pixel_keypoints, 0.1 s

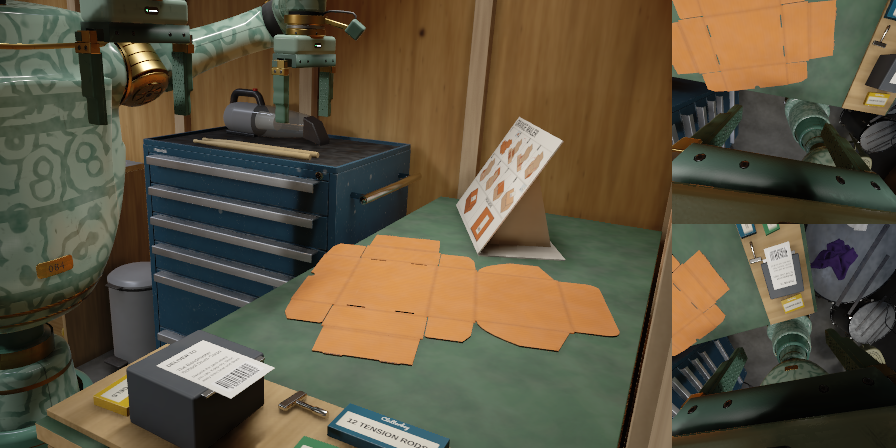R -222 -132 687, -3 95 30, -54 23 -81, 110. L -52 -185 991, -3 95 30, -54 23 -81, 110. Base. Camera 450, 3 -96 -29

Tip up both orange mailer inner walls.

R302162504350321503261333503 L470220503445337502490328502 B505530518
